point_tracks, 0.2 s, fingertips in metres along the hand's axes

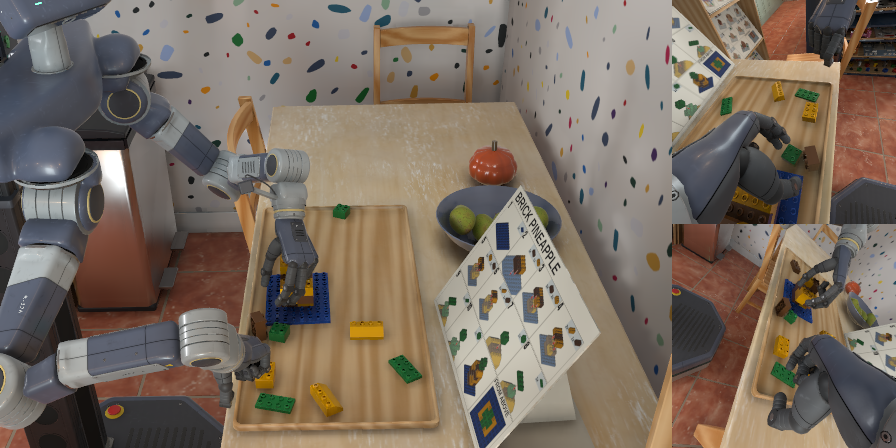R -160 267 1271, 2 84 54, 24 -52 82, 20, tips 17 23 106, 17 72 107, 6 43 74, -10 40 66, -22 39 59. L -116 125 1485, -38 86 34, -58 -51 64, 47, tips 15 -15 124, 24 -78 125, 6 -78 125, -10 -40 66, -21 -39 60. Base. Camera 1734, -2 -84 -54
0: (228.7, 331.2, 1.206)
1: (231.5, 397.3, 1.254)
2: (240.0, 380.0, 1.287)
3 thumb: (0.017, 0.023, 0.106)
4 index: (0.017, 0.072, 0.107)
5 middle: (0.006, 0.043, 0.074)
6 ring: (-0.010, 0.040, 0.066)
7 little: (-0.022, 0.039, 0.059)
10: (296.5, 234.8, 1.445)
11: (264.3, 279.4, 1.507)
12: (283.1, 299.4, 1.464)
13 thumb: (0.015, -0.015, 0.124)
14 index: (0.024, -0.078, 0.125)
15 middle: (0.006, -0.078, 0.125)
16 ring: (-0.010, -0.040, 0.066)
17 little: (-0.021, -0.039, 0.060)
base: (0.000, 0.000, 0.000)

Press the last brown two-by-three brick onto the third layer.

0: (228.5, 331.3, 1.207)
1: (231.1, 397.5, 1.254)
2: (239.8, 380.4, 1.287)
4 index: (0.017, 0.072, 0.108)
7 little: (-0.021, 0.039, 0.059)
10: (298.2, 244.3, 1.447)
11: (264.3, 288.1, 1.508)
12: (278.4, 308.2, 1.458)
